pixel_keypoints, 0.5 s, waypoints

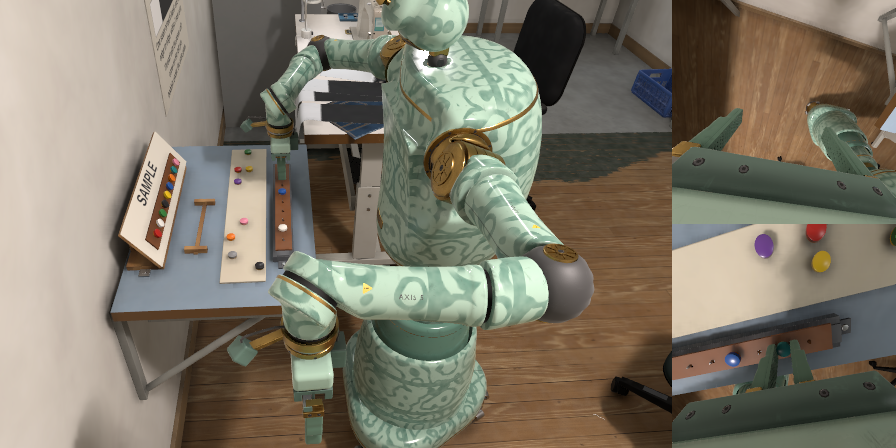R -144 -137 1438, -3 77 64, -9 -64 76, 19. L -36 234 742, -3 77 64, -12 -64 76, 110. Base. Camera 1712, 3 -77 -64

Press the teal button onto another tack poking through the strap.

R444370506445431511445425501 L472670501 B500500500
